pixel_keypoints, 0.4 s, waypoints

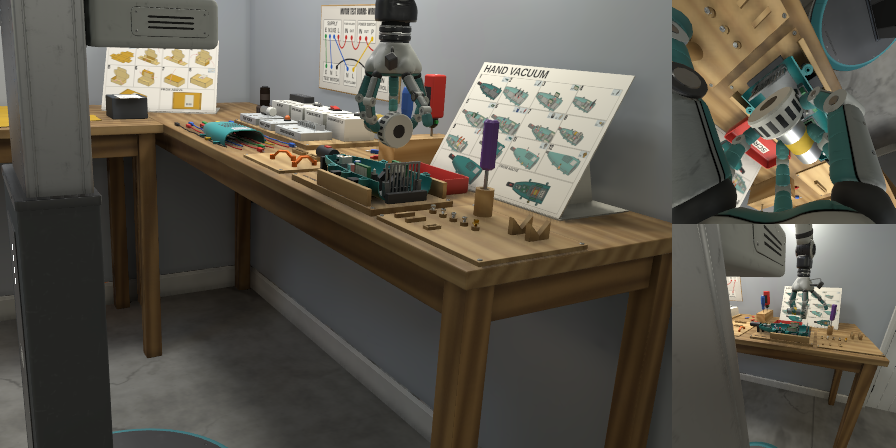R 104 -195 1335, -3 96 27, -48 -25 84, 113, tips 0 -119 127, 38 -10 148, 24 29 147, -24 29 147, -37 -12 148. Base. Camera 1179, 4 -96 -27

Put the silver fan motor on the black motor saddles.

R554290519567391525535376514t500500500i481505493m482492494r519493493l519506493 B500500500
